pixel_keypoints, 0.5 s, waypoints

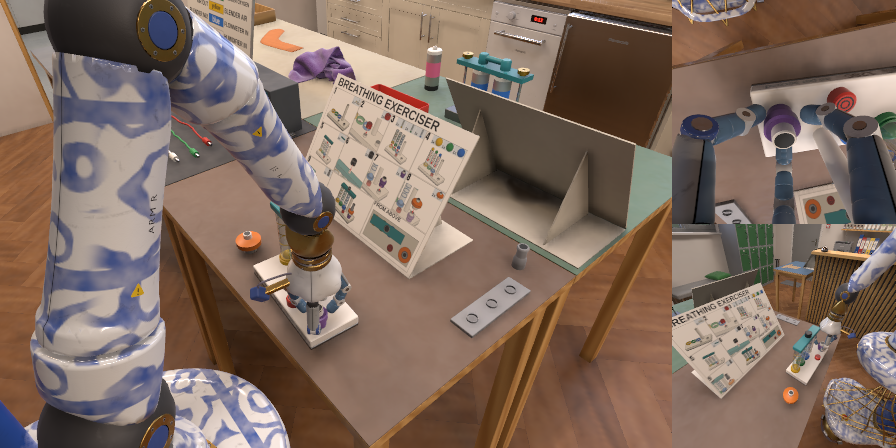R -33 153 798, 2 70 72, 3 -72 70, 38, tips 0 -28 146, 23 13 147, -23 13 146. Base. Camera 658, -3 -79 -61

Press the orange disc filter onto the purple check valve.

R447545457452650446457582476t500485500i515508500m485509500 B500500500
